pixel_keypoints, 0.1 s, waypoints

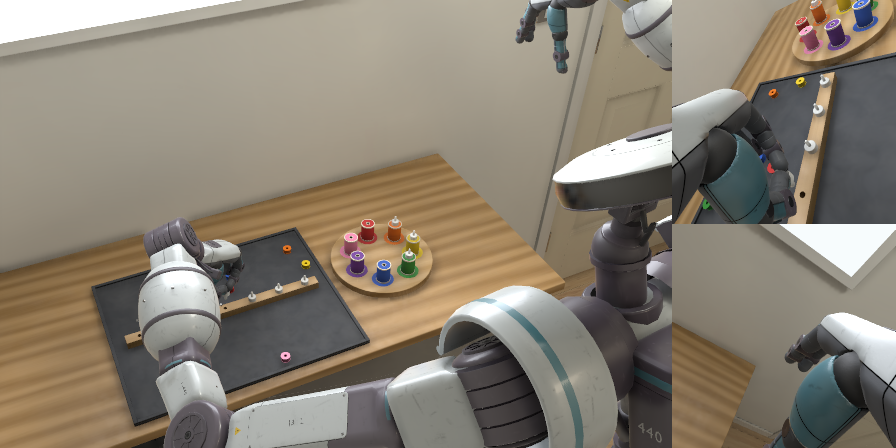R 433 -365 1591, -1 76 65, -37 -60 71, 119, tips 21 -14 152, 30 130 154, 6 130 155. L -246 148 1684, -1 76 65, -48 56 -67, 0, tips 24 -48 132, 28 -68 135, 9 -54 80. Camera 1272, 1 -77 -64

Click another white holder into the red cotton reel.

R715158500723261500686218500t500500500 L390521497392587497397579497t501494497i501506497m500499499
